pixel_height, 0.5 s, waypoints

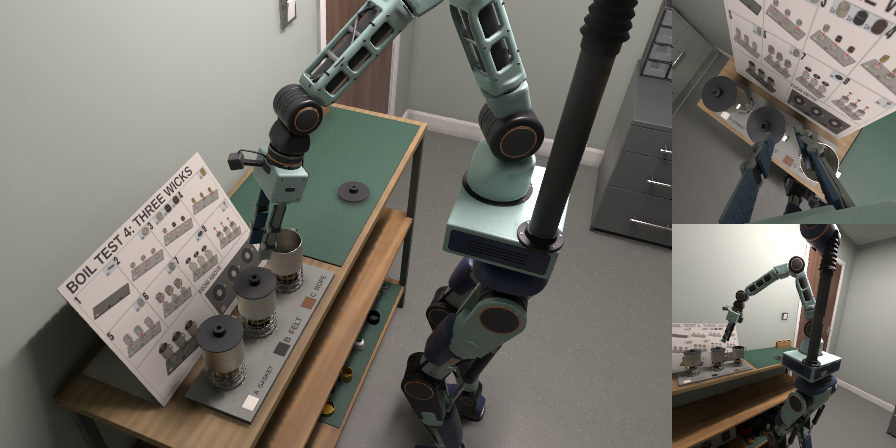R -141 795 831, -28 95 -14, -44 0 90, 37. Base. Camera 1004, 0 67 74, 100 0 0

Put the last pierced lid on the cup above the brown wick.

R293191184499492500503 B500500500
